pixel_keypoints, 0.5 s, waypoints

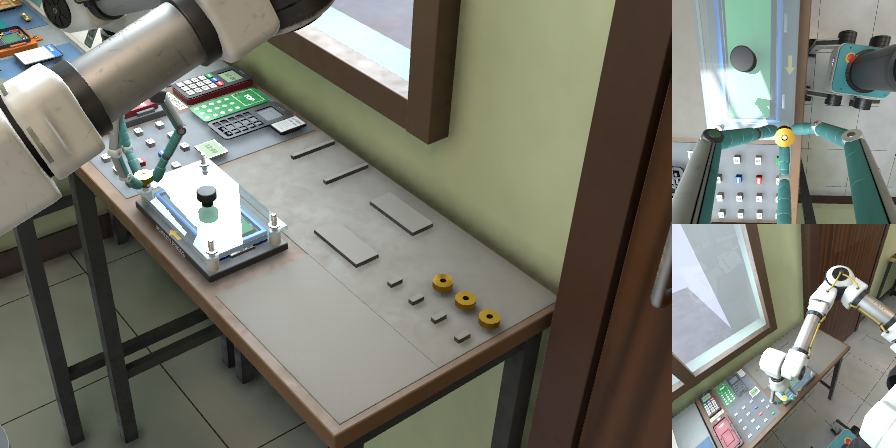R -281 -71 1319, -1 81 59, -99 8 -12, 22, tips 0 -16 199, 16 8 199, -15 9 199. Base. Camera 782, 1 -81 -59

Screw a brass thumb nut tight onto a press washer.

R297319500310434490307420509t500510497i488494497m509490496 B500500500
